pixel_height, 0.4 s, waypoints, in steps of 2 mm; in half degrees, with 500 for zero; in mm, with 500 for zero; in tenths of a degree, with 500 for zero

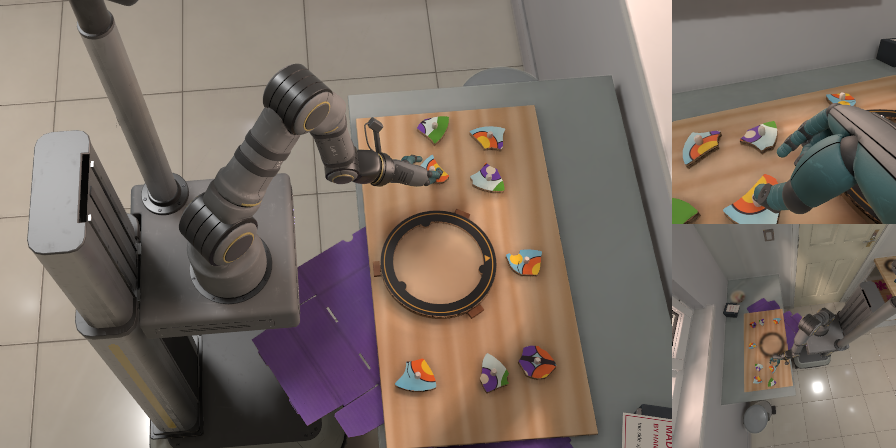R 132 1656 947, 42 67 61, 82 1 -57, 20, tips 13 17 105, 13 62 105, 5 37 62. Base. Camera 2503, -3 90 44, 100 3 0

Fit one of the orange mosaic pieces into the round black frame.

R431168403500500500495t500503500i500496500m500500499 B500500500
